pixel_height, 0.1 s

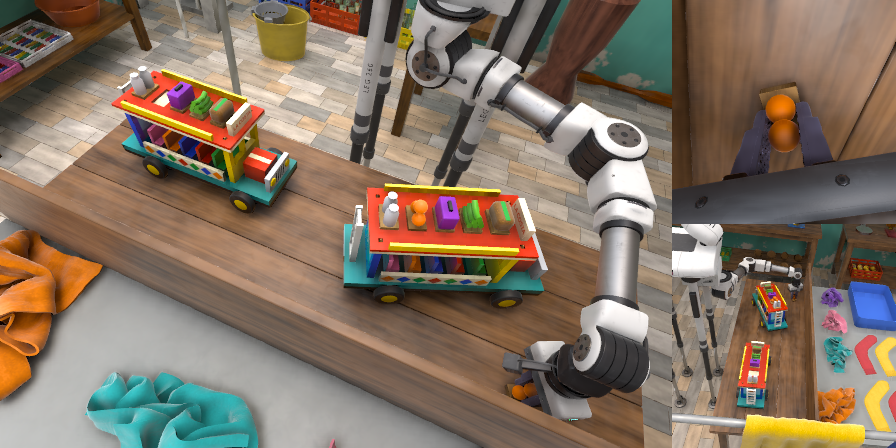R 387 695 129, 0 100 0, -4 0 100, 24. Base. Camera 721, 5 82 57, 100 -6 0

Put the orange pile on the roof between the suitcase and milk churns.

R525391026500500500476
